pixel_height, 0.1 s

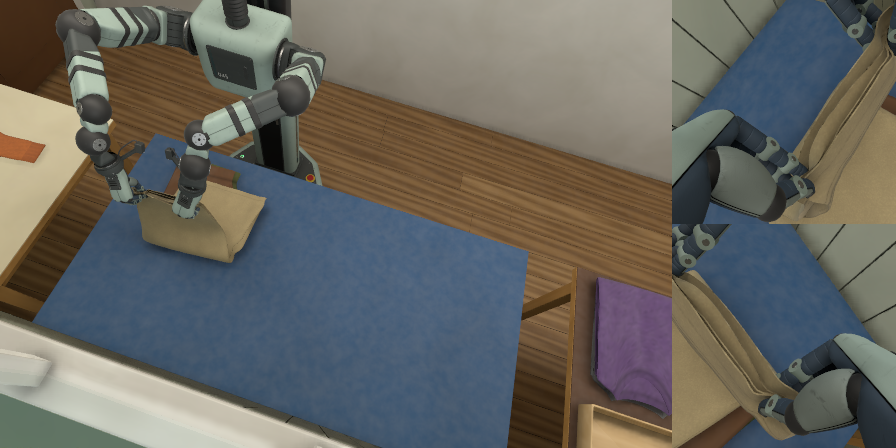R -461 986 529, 21 92 33, 1 33 -94, 0, tips 12 32 104, 18 43 106, 3 43 106, -11 39 102. L -326 979 496, -2 92 39, 46 -33 82, 0, tips 15 -26 104, 18 -38 104, 4 -36 104, -10 -38 103. Base. Camera 1175, 7 91 42, 100 -7 0

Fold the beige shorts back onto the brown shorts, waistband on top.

R141194189500500500500t506539475i496473484m501486491r500500500 L189205195500500500500t504462479i497521486m501510494r500500500 B456483511
